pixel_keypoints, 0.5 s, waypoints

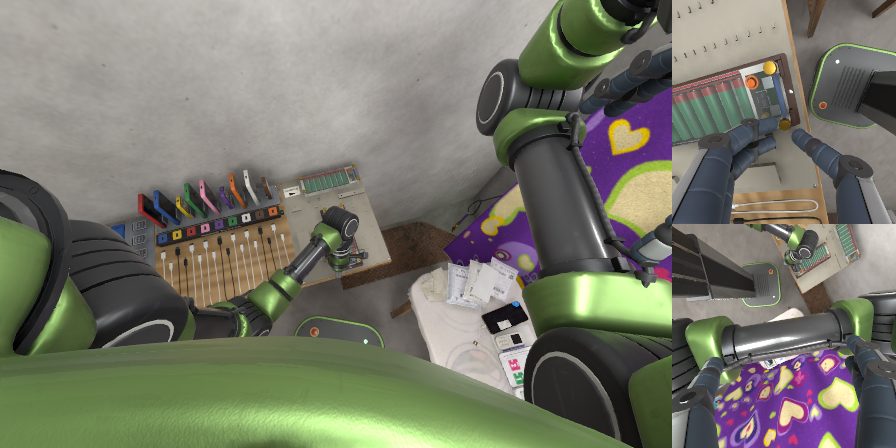R 244 -49 232, 0 41 91, 17 -90 40, 126, tips 0 -75 146, 12 74 147, -12 74 147. L 11 130 932, 1 29 96, -6 95 -29, 15, tips 0 17 145, 12 -15 146, -12 -15 147. Base. Head 10 66. Camera 1814, 0 -41 -91

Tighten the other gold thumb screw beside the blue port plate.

R928166499i500500500m500500500 L505548507505563508501555503t500500500i500500500m500500500 B500500500 E500500
